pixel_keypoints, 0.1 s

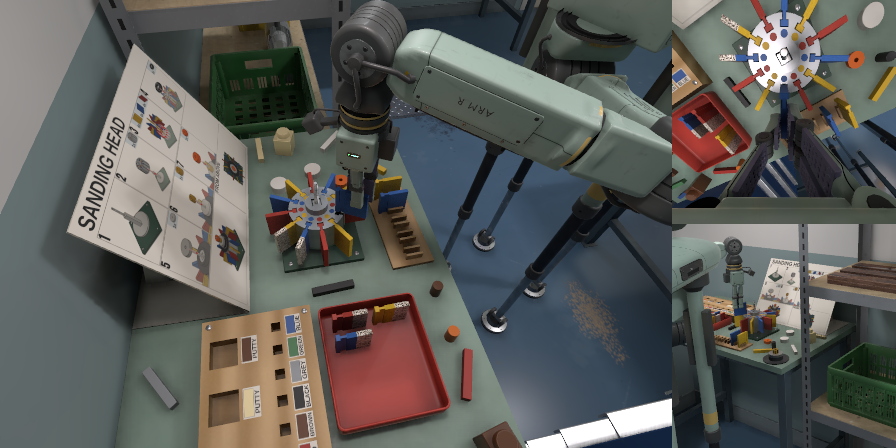R 37 -47 599, 0 61 79, 32 -75 58, 7. Base. Camera 1392, 0 -61 -79

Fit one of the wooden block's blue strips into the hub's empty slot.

R527369503520463507524450500 B500500500
